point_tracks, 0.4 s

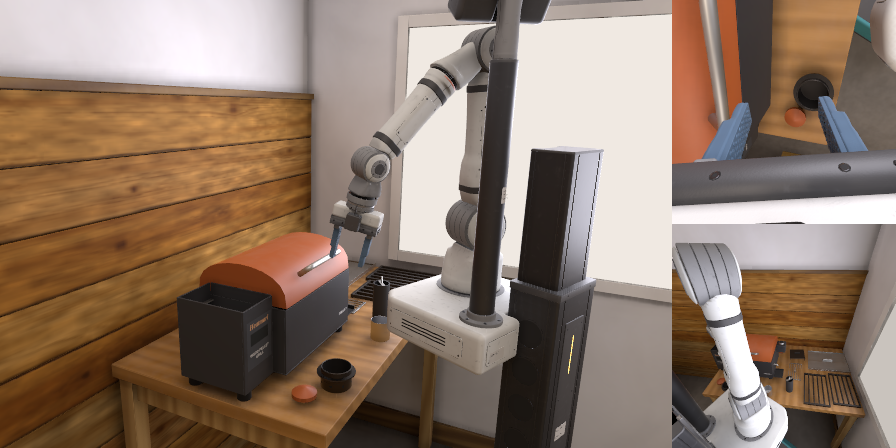R 27 77 1160, -22 93 30, 93 29 -23, 60. Base. Camera 631, 2 -97 -23
0: (358.5, 207.6, 1.125)
1: (330.5, 250.5, 1.169)
2: (362.6, 261.1, 1.151)
base: (0.000, 0.000, 0.000)

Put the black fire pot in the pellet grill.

0: (345.2, 196.7, 1.166)
1: (319.8, 236.2, 1.218)
2: (340.9, 246.7, 1.198)
